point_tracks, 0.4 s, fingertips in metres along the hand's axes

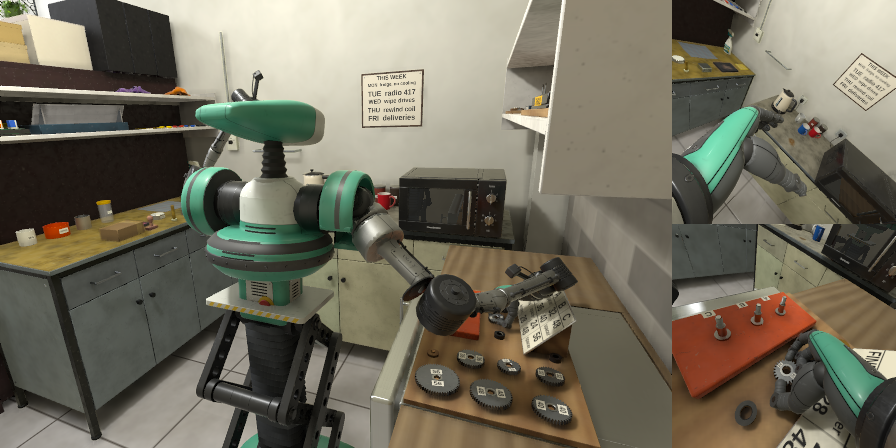R 430 264 989, -31 92 22, -14 -28 95, 19, tips 17 23 107, 17 69 108, 6 45 63, -10 43 56, -22 42 51. L -190 -379 1358, 80 24 55, 52 18 -83, 96, tips 15 12 123, 21 -106 124, 4 -106 125, -13 -107 122, -28 -104 102. Base. Camera 1409, -3 -96 -28
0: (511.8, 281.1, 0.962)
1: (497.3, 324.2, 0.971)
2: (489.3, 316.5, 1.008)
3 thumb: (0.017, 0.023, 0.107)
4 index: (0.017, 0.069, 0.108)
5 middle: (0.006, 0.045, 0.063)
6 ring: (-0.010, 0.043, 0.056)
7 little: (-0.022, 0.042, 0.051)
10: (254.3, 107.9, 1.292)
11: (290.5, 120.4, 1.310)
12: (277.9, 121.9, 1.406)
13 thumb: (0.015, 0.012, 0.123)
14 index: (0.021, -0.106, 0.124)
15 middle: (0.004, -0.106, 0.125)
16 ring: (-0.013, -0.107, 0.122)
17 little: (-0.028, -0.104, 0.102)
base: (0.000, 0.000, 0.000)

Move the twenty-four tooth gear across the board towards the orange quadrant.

0: (511.4, 283.1, 0.964)
1: (495.4, 324.6, 0.979)
2: (490.5, 319.8, 1.003)
3 thumb: (0.017, 0.026, 0.106)
4 index: (0.018, 0.065, 0.107)
5 middle: (0.006, 0.044, 0.063)
10: (254.3, 108.0, 1.292)
11: (290.5, 120.5, 1.310)
12: (277.9, 122.0, 1.407)
